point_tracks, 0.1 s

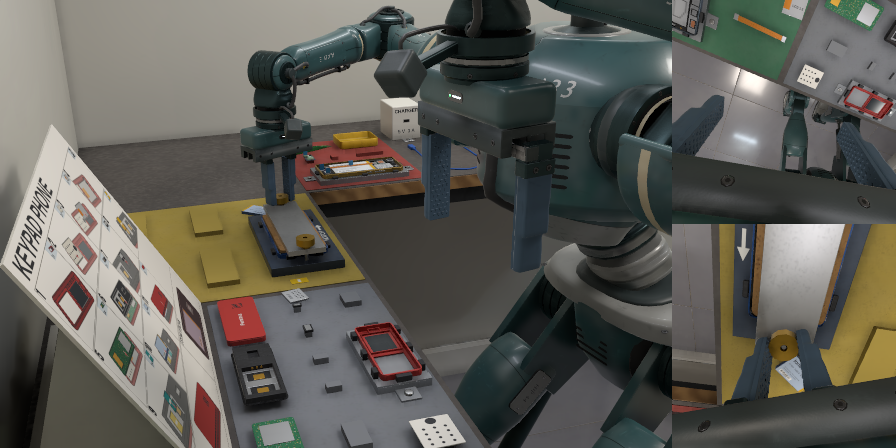R -94 -48 1292, 3 93 36, -80 25 -55, 25. L 112 2 606, 3 93 37, -42 -32 85, 110. Base. Camera 475, -3 -93 -37
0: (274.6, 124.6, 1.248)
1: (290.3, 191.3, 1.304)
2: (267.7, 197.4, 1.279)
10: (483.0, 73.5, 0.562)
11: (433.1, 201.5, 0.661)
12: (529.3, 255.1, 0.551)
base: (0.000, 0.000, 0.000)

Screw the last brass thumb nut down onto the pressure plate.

0: (274.6, 124.5, 1.248)
1: (288.5, 191.9, 1.301)
2: (269.6, 196.7, 1.282)
10: (482.9, 73.4, 0.562)
11: (433.1, 201.4, 0.661)
12: (529.2, 255.0, 0.551)
